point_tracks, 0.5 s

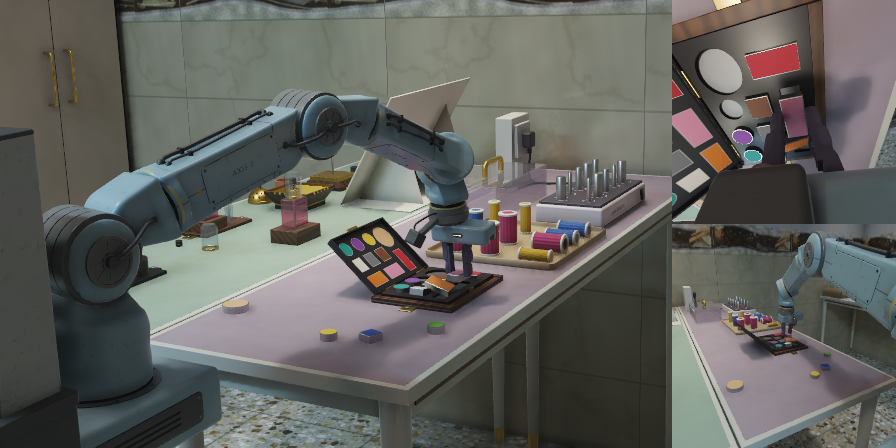R 204 75 1948, 11 94 33, 85 8 -52, 22. Camera 1375, -5 -97 -23
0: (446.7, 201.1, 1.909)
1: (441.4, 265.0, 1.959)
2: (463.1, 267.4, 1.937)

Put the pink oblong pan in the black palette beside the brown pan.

0: (445.9, 205.3, 1.907)
1: (443.6, 268.2, 1.960)
2: (462.0, 270.3, 1.941)
